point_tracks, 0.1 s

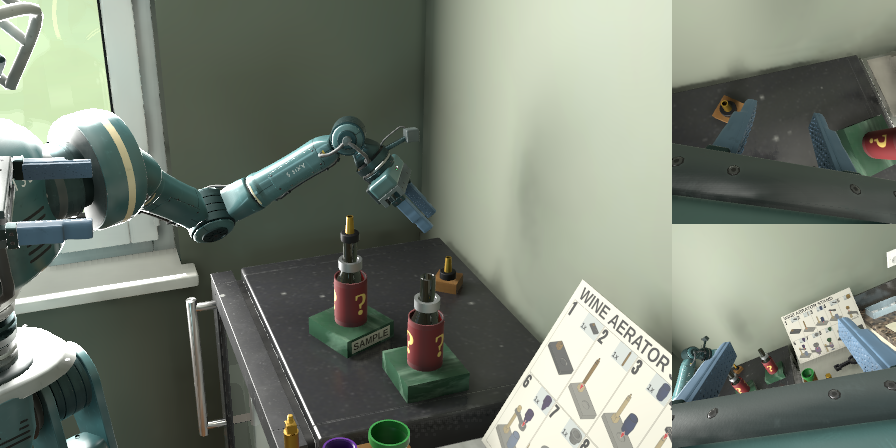R -278 -29 971, 97 -5 24, 23 57 -79, 110. L 166 -12 1633, 69 70 18, -18 41 -89, 57. Base. Camera 877, -2 -91 -42
0: (-37.8, 201.5, 0.942)
1: (80.1, 165.6, 1.022)
2: (80.0, 230.5, 0.919)
10: (380.8, 169.7, 1.611)
11: (423.4, 225.1, 1.599)
12: (427.3, 207.9, 1.668)
base: (0.000, 0.000, 0.000)

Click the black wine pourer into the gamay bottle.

0: (-37.6, 201.5, 0.942)
1: (80.3, 165.6, 1.022)
2: (80.1, 230.6, 0.919)
10: (383.1, 183.8, 1.660)
11: (425.2, 237.0, 1.648)
12: (428.2, 219.7, 1.717)
